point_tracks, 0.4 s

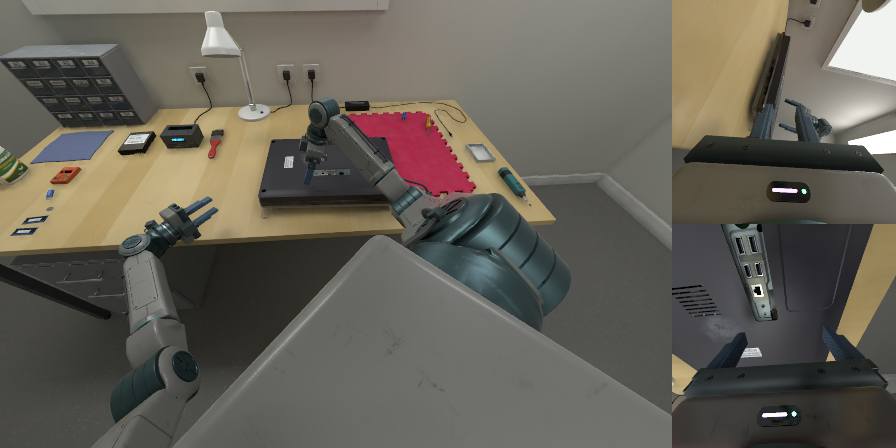R -97 -190 810, -31 58 76, 3 80 -60, 110. L -390 -57 725, 56 -61 56, -5 -71 -71, 33. Camera 1375, 0 -62 -78
0: (315.4, 138.7, 0.719)
1: (307.6, 156.3, 0.849)
2: (306.2, 181.2, 0.771)
10: (172.4, 228.8, 0.657)
11: (205.4, 198.1, 0.707)
12: (212.8, 211.1, 0.744)

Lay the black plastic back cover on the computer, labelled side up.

0: (271.9, 129.6, 0.729)
1: (277.8, 150.6, 0.862)
2: (273.4, 173.5, 0.781)
10: (172.3, 228.9, 0.657)
11: (205.3, 198.2, 0.706)
12: (212.7, 211.1, 0.743)
